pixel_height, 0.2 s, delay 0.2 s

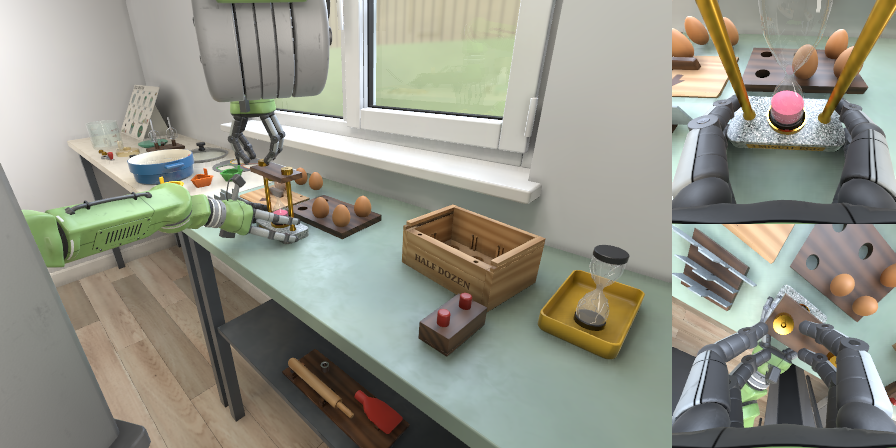R -183 205 816, 0 100 0, 98 0 -18, 33, tips 18 -25 146, 18 25 147, -18 24 147, -18 -24 147. L -160 360 792, 66 42 62, 69 0 -73, 102, tips 18 63 149, 18 -55 151, -18 -72 146, -18 79 143. Base. Camera 390, -2 43 90, 100 4 0

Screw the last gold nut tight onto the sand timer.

R265157179500413500497t500502500i500497500m500497500r500503500 L275220031500500500485t500494501i500517501m500524506r500469509 B500500500
